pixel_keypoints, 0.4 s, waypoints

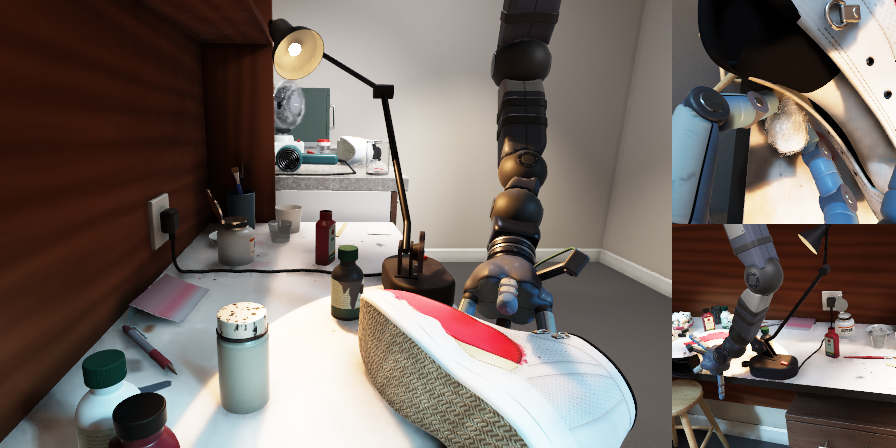R 179 164 471, -33 72 -61, -92 -11 38, 18, tips 0 -17 146, 115 0 129, 0 17 146, -115 0 129. Base. Camera 1033, 2 -97 -24

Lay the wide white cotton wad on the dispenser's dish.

R670581508673714514649706504t500505499i490500509m500492498r510500509 B500500500
